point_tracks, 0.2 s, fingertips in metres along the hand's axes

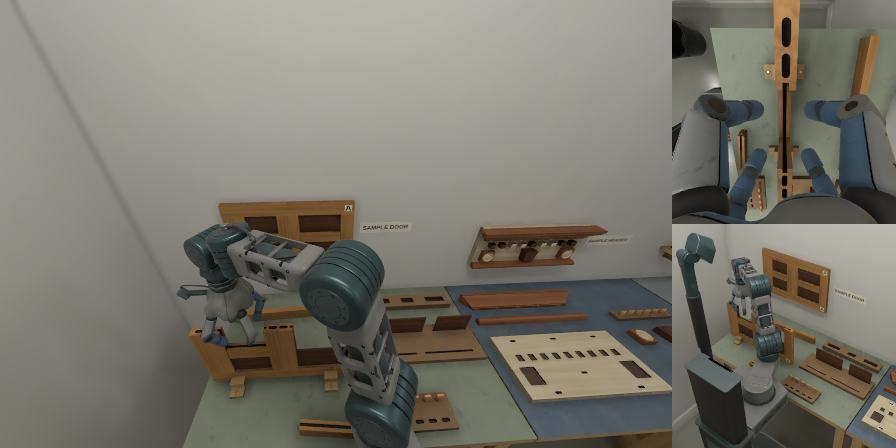R -246 267 578, 0 85 52, 66 -39 64, 71, tips 0 -45 158, 44 0 158, 0 45 158, -45 0 157. Base. Camera 785, 0 -86 -52
0: (228.0, 294.6, 0.515)
1: (222.1, 339.3, 0.548)
2: (255.1, 315.2, 0.607)
3 thumb: (0.000, -0.045, 0.158)
4 index: (0.044, 0.000, 0.158)
5 middle: (0.000, 0.045, 0.158)
6 ring: (-0.045, 0.000, 0.157)
base: (0.000, 0.000, 0.000)

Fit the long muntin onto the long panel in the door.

0: (225.6, 290.4, 0.480)
1: (219.8, 338.2, 0.514)
2: (255.3, 313.2, 0.570)
3 thumb: (0.000, -0.044, 0.158)
